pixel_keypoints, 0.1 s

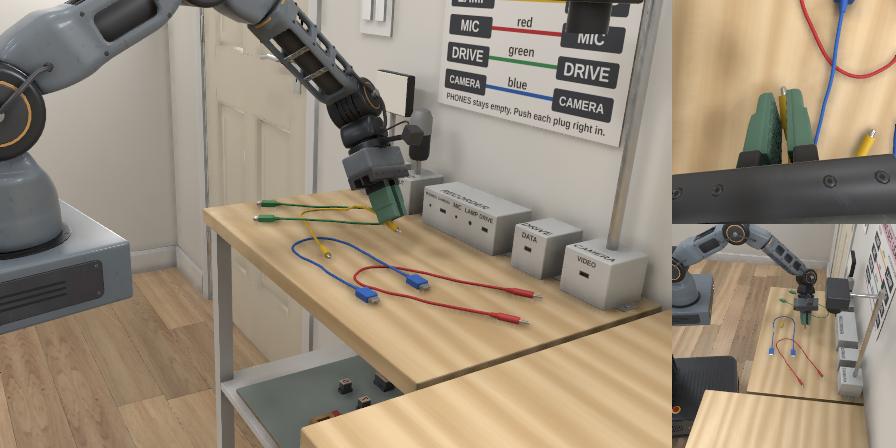R 89 -19 1094, 31 94 -11, -64 12 -76, 9. Base. Camera 1207, 3 -94 -33

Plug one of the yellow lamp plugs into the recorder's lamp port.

R532372485560475495554478500 B500500500
